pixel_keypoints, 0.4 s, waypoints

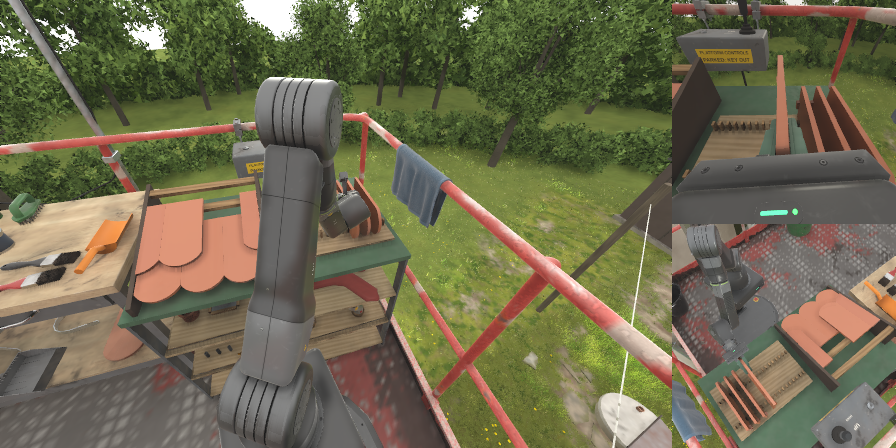R -2 -101 877, -23 -29 93, 95 -26 16, 12. Base. Camera 693, 0 -76 -65

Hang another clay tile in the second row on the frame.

R476463447472453457477449451 B500500500
